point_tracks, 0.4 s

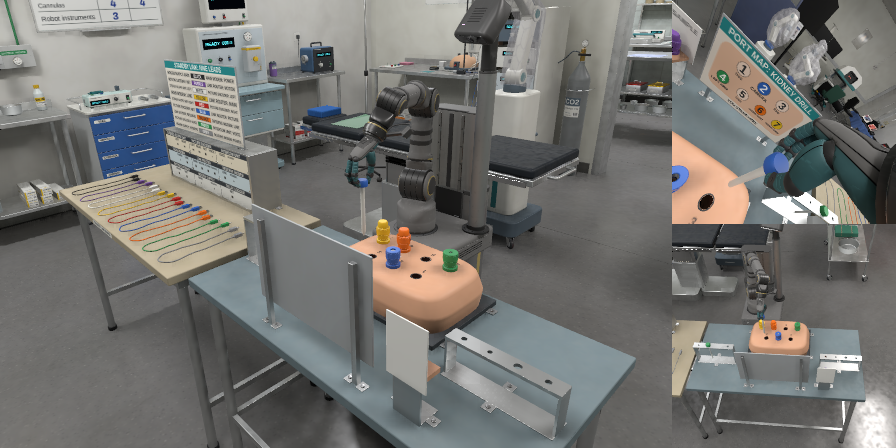R 67 -111 1273, 4 91 41, -83 25 -50, 23, tips 12 20 105, 20 55 105, 5 55 106. Base. Camera 757, -4 -91 -40
0: (360.2, 134.7, 1.225)
1: (367.4, 178.6, 1.284)
2: (354.2, 182.1, 1.263)
3: (0.012, 0.020, 0.105)
4: (0.020, 0.055, 0.105)
5: (0.005, 0.055, 0.106)
base: (0.000, 0.000, 0.000)

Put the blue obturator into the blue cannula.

0: (395.7, 136.2, 1.185)
1: (399.1, 181.9, 1.242)
2: (391.7, 184.7, 1.226)
3: (0.014, 0.037, 0.101)
4: (0.019, 0.048, 0.103)
5: (0.005, 0.047, 0.103)
